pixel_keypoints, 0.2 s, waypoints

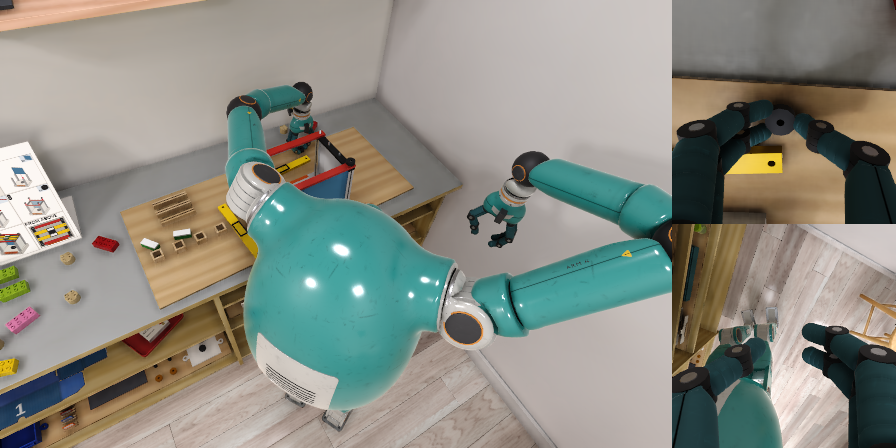R 374 26 945, -8 58 81, 84 47 -26, 31, tips 0 -25 145, 12 23 147, -12 23 147. L -131 -291 1432, -8 60 79, 83 -40 39, 17, tips 0 16 144, 12 -17 146, -12 -18 146. Base. Camera 1001, 8 -60 -79

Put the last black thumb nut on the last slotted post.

R668469501639508499656520501t500501500i500499500m500499499 L465340490467378489463381492t500487494i500511496m500512496 B500500500
